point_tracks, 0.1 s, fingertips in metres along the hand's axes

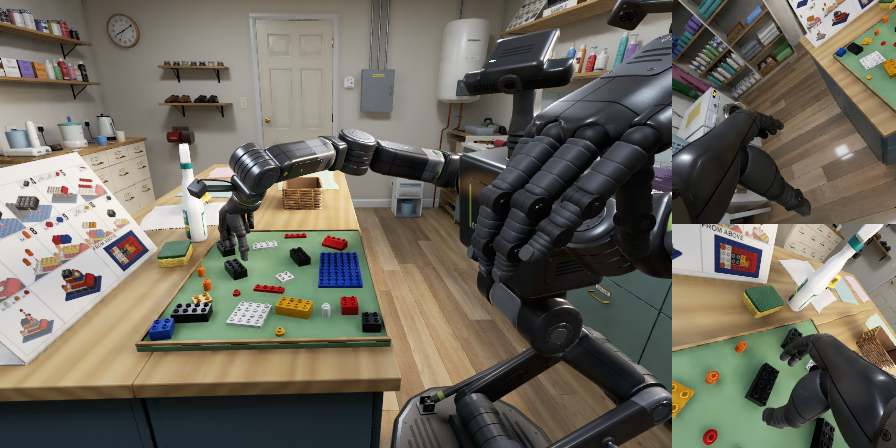R -224 54 746, 0 93 36, -61 -28 74, 70, tips 15 4 125, 24 89 125, 6 89 125, -10 40 66, -21 39 60. L 162 15 237, -1 93 35, 99 -3 11, 96, tips 15 12 123, 21 -106 124, 4 -106 125, -13 -107 122, -28 -104 102. Base. Camera 392, 1 -94 -35
0: (229.3, 195.5, 0.704)
1: (243.5, 253.9, 0.713)
2: (228.1, 240.6, 0.780)
3 thumb: (0.015, 0.004, 0.125)
4 index: (0.024, 0.089, 0.125)
5 middle: (0.006, 0.089, 0.125)
6 ring: (-0.010, 0.040, 0.066)
7 little: (-0.021, 0.039, 0.060)
10: (612.1, 57.9, 0.195)
11: (634.2, 241.3, 0.243)
12: (484.7, 248.1, 0.231)
13 thumb: (0.015, 0.012, 0.123)
14 index: (0.021, -0.106, 0.124)
15 middle: (0.004, -0.106, 0.125)
16 ring: (-0.013, -0.107, 0.122)
17 little: (-0.028, -0.104, 0.102)
base: (0.000, 0.000, 0.000)

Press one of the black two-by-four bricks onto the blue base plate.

0: (227.6, 200.0, 0.711)
1: (240.4, 258.1, 0.720)
2: (226.4, 244.0, 0.788)
6 ring: (-0.009, 0.040, 0.066)
10: (613.3, 57.1, 0.194)
11: (634.9, 241.0, 0.243)
12: (485.3, 247.5, 0.231)
